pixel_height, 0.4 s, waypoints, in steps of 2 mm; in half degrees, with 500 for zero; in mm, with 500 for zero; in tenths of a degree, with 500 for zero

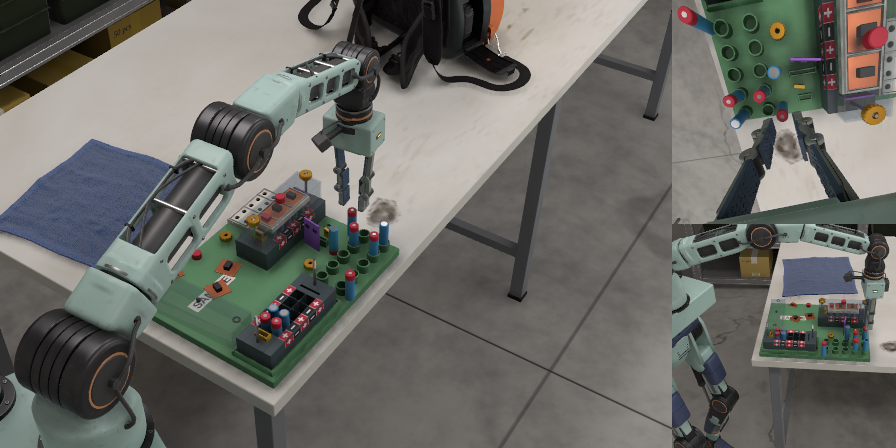R 31 1100 1335, 1 100 -1, -88 1 48, 28. Base. Camera 2066, 0 66 75, 100 0 0

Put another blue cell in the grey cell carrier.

R353203474 B500500500
